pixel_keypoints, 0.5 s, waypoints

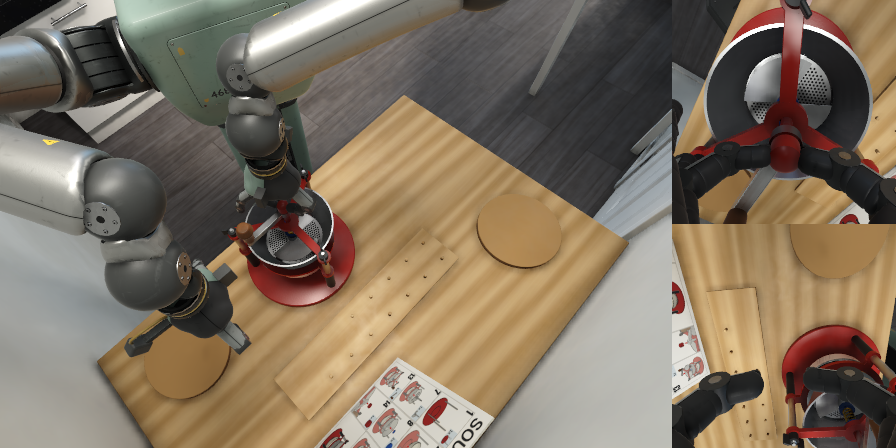R -168 147 596, 7 43 90, -70 -63 35, 26, tips 0 -23 129, 23 103 129, 0 21 131, -23 102 129. L -100 -30 730, 3 42 91, 95 26 -15, 15, tips 0 18 128, 23 -81 144, 0 -15 130, -23 -77 145. Base. Camera 873, -7 -43 -90

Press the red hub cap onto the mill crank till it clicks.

R359612500400659499380624501t500500500i500500500m500500500r500500500 L434423499457478499437470500t500501500i500500500m500499500r500499500 B500500500
